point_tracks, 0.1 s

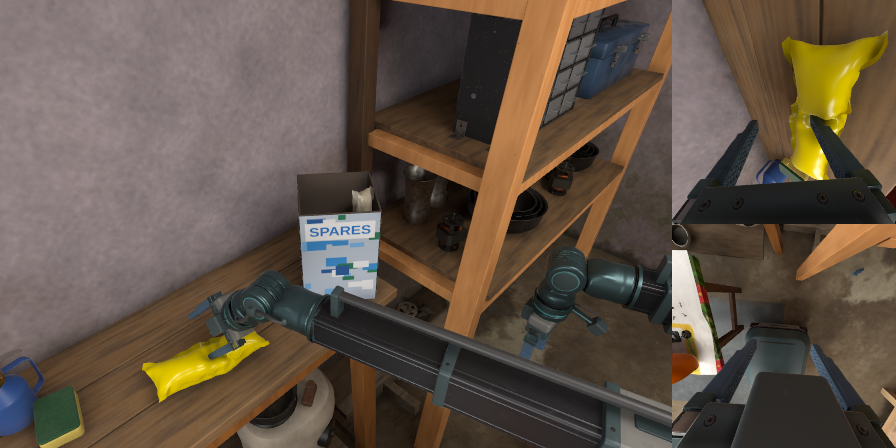R 403 274 904, 0 81 58, 72 -41 57, 80. L -261 219 866, -62 43 66, 48 87 -11, 76. Camera 748, 0 -81 -58
0: (545.9, 315.4, 0.834)
1: (517.9, 369.7, 0.875)
2: (540.4, 341.8, 0.932)
10: (231.7, 315.9, 0.787)
11: (214.5, 355.1, 0.861)
12: (192.9, 311.5, 0.872)

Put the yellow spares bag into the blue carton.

0: (545.0, 315.5, 0.835)
1: (517.2, 369.8, 0.876)
2: (539.8, 341.9, 0.933)
10: (229.6, 316.8, 0.786)
11: (213.1, 355.9, 0.861)
12: (190.6, 310.6, 0.871)
